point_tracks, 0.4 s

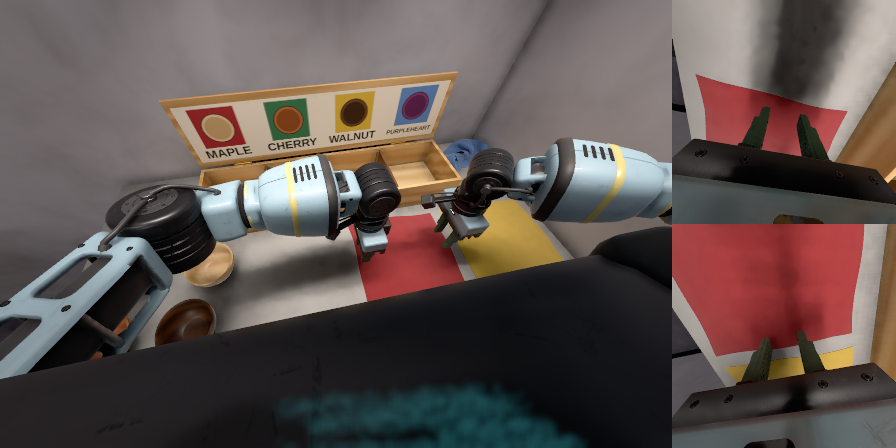R 275 30 573, 0 57 82, -19 -80 56, 36. L 67 62 549, 0 57 82, -19 -81 56, 39. Base. Head -12 55. Camera 551, 0 -57 -82
0: (464.8, 204.9, 0.475)
1: (447.9, 244.2, 0.557)
2: (437.7, 226.0, 0.589)
10: (367.9, 219.7, 0.451)
11: (359.2, 238.1, 0.566)
12: (365.4, 258.9, 0.533)
base: (0.000, 0.000, 0.000)
head: (-0.201, 0.967)

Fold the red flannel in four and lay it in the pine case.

0: (468.4, 218.4, 0.493)
1: (451.5, 254.6, 0.575)
2: (441.5, 236.3, 0.607)
10: (374.4, 233.2, 0.470)
11: (364.8, 248.4, 0.585)
12: (371.1, 269.1, 0.552)
